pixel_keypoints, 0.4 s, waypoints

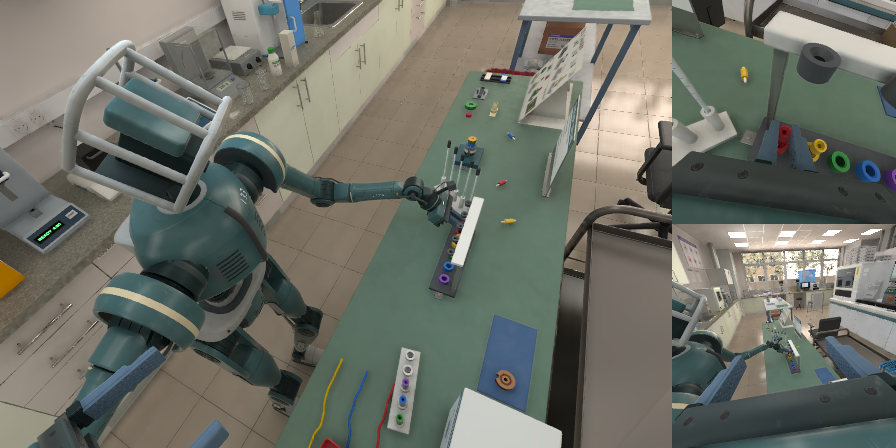R -150 163 310, 63 -57 53, 76 30 -58, 110. L 415 2 1074, 82 54 19, -35 74 -57, 15. Base. Camera 924, -12 -65 -75

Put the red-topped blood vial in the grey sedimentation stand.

R202904500 L597472507624506509624497504 B500500500
